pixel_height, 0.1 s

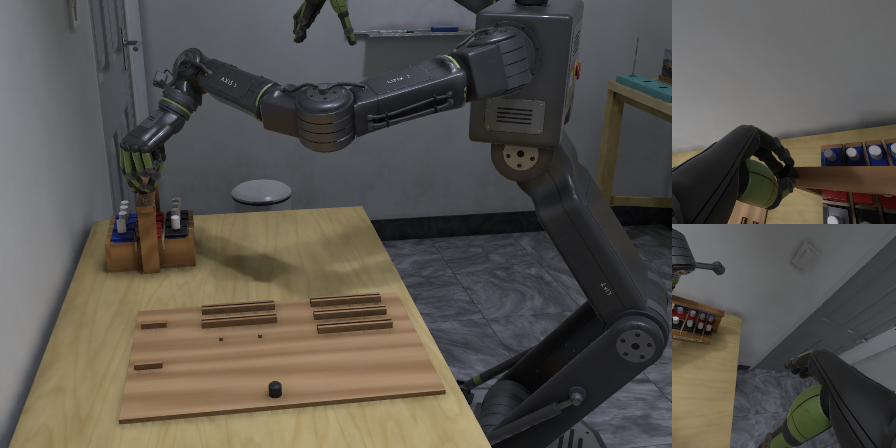R -23 225 1586, 0 100 0, -93 0 36, 96, tips 15 -12 123, 21 106 124, 4 106 125, -13 107 122, -28 104 102. L -340 441 1288, -2 100 -3, 76 3 65, 1, tips 15 -37 124, 24 -62 126, 5 -45 124, -10 -43 56, -22 -41 51. Base. Camera 611, 0 37 93, 100 0 0

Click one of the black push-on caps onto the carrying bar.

R324037386500500500500t500500500 L145186168501500501499t502484494i497517494m500499501r500500500l500500500 B500500500
